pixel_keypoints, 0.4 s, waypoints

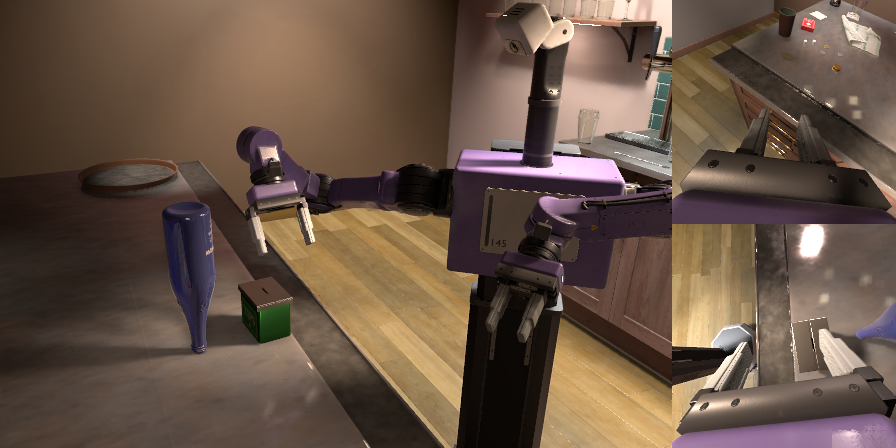R -101 39 1209, 27 95 -14, -87 18 -46, 94. L 266 160 936, -48 78 -41, -81 -22 55, 40. Camera 663, 0 -93 -37

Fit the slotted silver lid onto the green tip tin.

R446431504486505505436522505 L696559500
